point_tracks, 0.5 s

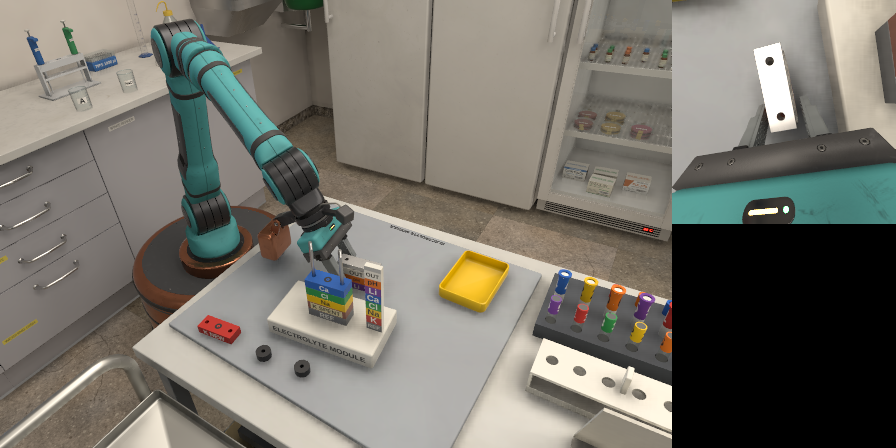R 25 97 932, 48 82 33, -45 54 -71, 44. Camera 649, -7 -81 -58
0: (317.9, 222.6, 0.893)
1: (354.8, 263.0, 0.954)
2: (340.9, 283.3, 0.909)

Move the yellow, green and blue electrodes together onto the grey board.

0: (316.4, 208.1, 0.873)
1: (354.1, 250.4, 0.935)
2: (339.8, 270.5, 0.890)
